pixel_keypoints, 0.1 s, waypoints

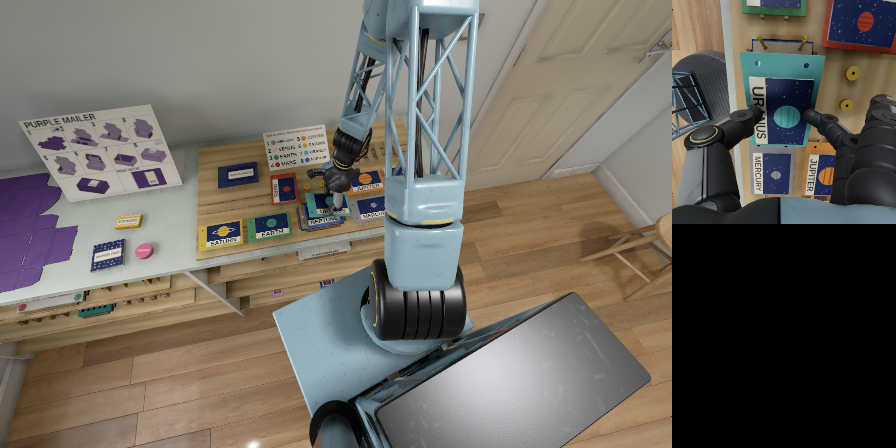R -22 -87 1013, -23 51 83, -19 -86 48, 56, tips 0 -42 176, 30 115 166, 0 38 178, -30 114 166. Camera 940, 0 -49 -87

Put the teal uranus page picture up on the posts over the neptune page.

R498424482498469491494447484t500505499i500500500m500493498r500500500
